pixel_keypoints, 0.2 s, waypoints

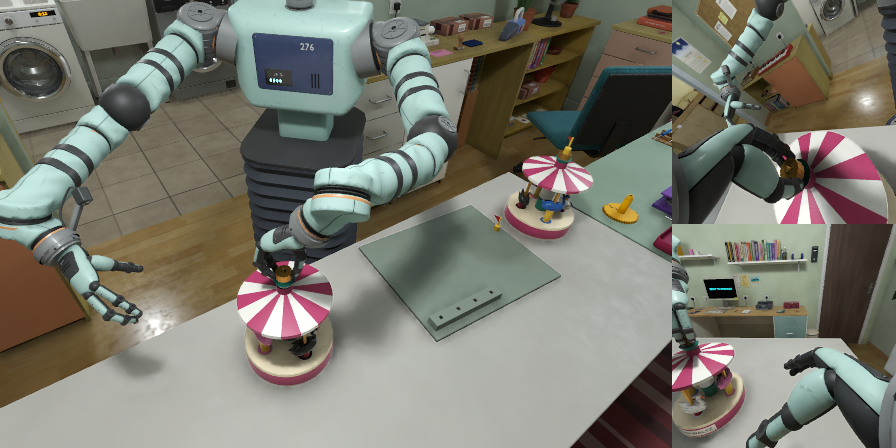R -325 108 646, 66 39 64, 30 64 -71, 81, tips 13 -10 103, 18 89 104, 3 90 105. L -87 78 658, 0 75 67, 99 9 -10, 21, tips 12 -22 104, 21 -55 106, 5 -56 105. Base. Camera 711, 2 -76 -65

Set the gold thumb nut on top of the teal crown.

R219562500302564500299634500t500500500i500500500m500500500 L441490502455572503440570501t501493498i498506498m500502499 B500500500
